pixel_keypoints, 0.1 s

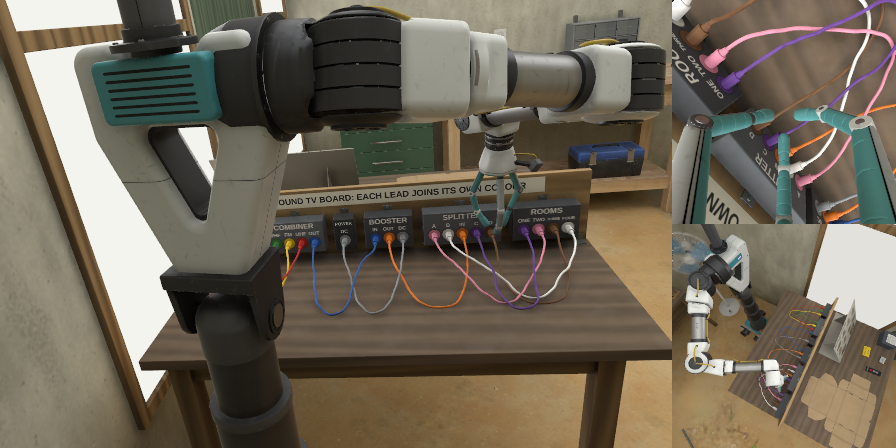R 380 1 1171, 13 84 52, -91 31 -27, 29, tips 0 -21 199, 18 10 200, -18 10 200. Base. Camera 616, -11 -91 -40

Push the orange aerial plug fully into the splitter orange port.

R633439516643500515623510514t500500500i500500501m501500500 B500500500
